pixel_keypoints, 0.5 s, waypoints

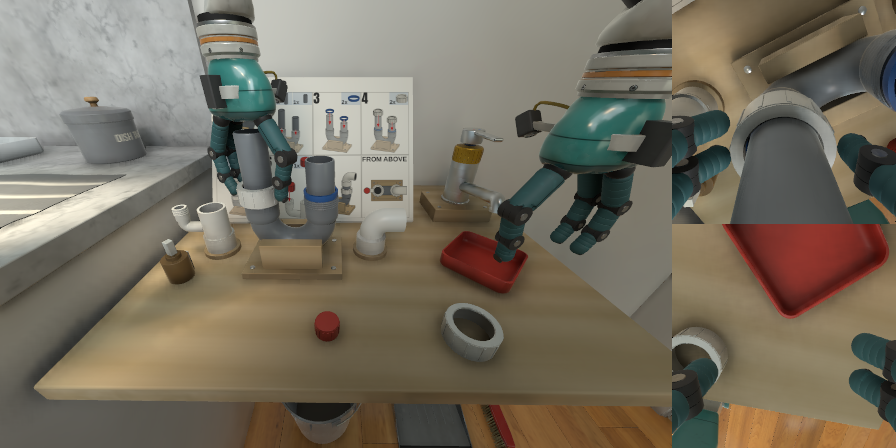R 232 21 270, 0 86 51, 97 -13 22, 77, tips 0 -48 145, 12 47 147, -12 47 146. L -109 -53 336, 3 87 49, 87 22 -45, 62, tips 0 40 146, 12 -39 146, -12 -39 146. Base. Head 1 31. Camera 255, 0 -86 -51

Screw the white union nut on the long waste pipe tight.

R762360500665536498735518501t500500500i500500500m500500500 L403297503450432623391453383t500500500i500500500m500499500 B500500500 E500500
